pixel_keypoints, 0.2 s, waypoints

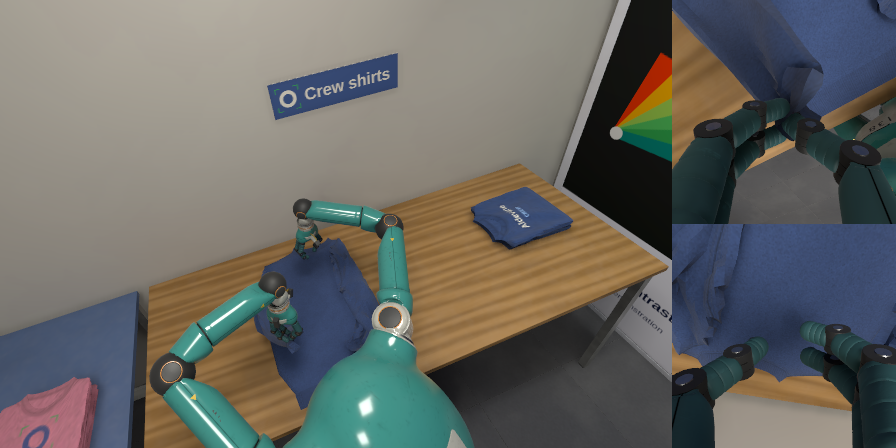R -102 107 1440, 4 68 73, -79 47 -39, 25, tips 0 -21 145, 12 20 147, -12 21 147. L -142 338 1117, 10 76 64, 96 11 -27, 0, tips 0 7 146, 12 -4 147, -12 -4 146. Base. Camera 1185, -11 -73 -67

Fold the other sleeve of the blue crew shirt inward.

R470509500479534502467545498t500499500i500500500m500500500 L456632513466670510457666513t500468478i500527484m500524486 B500500500
